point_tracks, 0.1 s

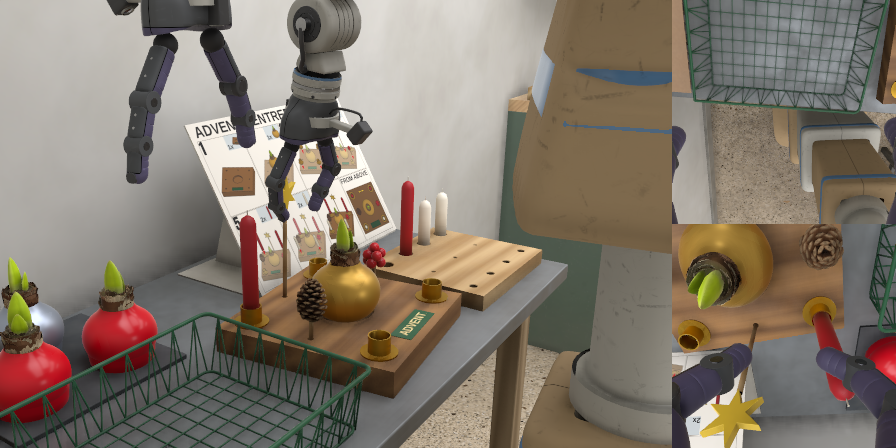R -47 -24 924, -14 90 41, -65 23 -72, 42, tips 0 -29 146, 0 29 146. L -120 -66 609, 0 95 31, 46 -28 84, 126, tips 0 75 146, 0 -74 147. Base. Camera 464, 0 -95 -31
0: (310.7, 116.6, 0.874)
1: (314.7, 200.0, 0.946)
2: (282.2, 210.0, 0.902)
3: (0.000, -0.029, 0.146)
4: (0.000, 0.029, 0.146)
10: (186.2, 0.8, 0.572)
11: (244.2, 132.3, 0.671)
12: (136.9, 164.3, 0.548)
13: (0.000, 0.075, 0.146)
14: (0.000, -0.074, 0.147)
base: (0.000, 0.000, 0.000)

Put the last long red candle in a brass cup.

0: (339.1, 102.9, 0.909)
1: (341.5, 184.4, 0.981)
2: (311.7, 193.7, 0.935)
3: (0.000, -0.030, 0.146)
4: (0.000, 0.030, 0.146)
10: (186.5, 0.8, 0.573)
11: (244.1, 132.3, 0.671)
12: (136.9, 164.1, 0.548)
